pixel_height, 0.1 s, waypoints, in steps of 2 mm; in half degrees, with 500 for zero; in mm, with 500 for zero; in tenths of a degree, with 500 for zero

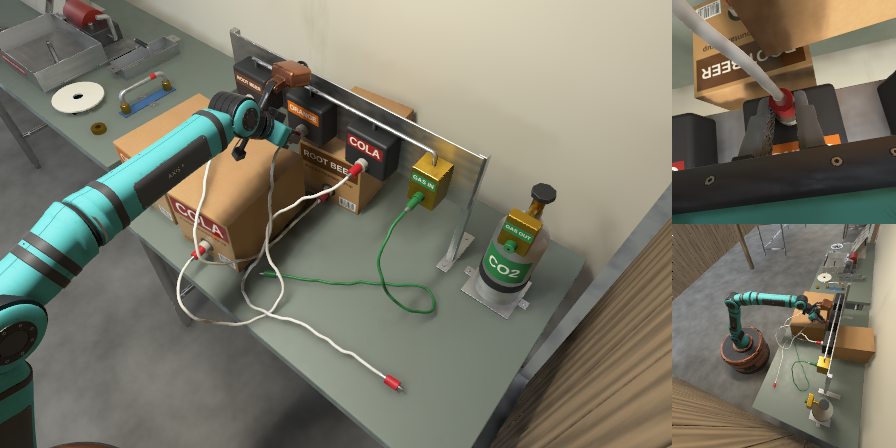R -103 776 906, 44 72 54, -77 0 64, 21. Base. Camera 1800, 1 78 63, 100 -1 0

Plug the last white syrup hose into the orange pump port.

R293133512501500499479 B500500500
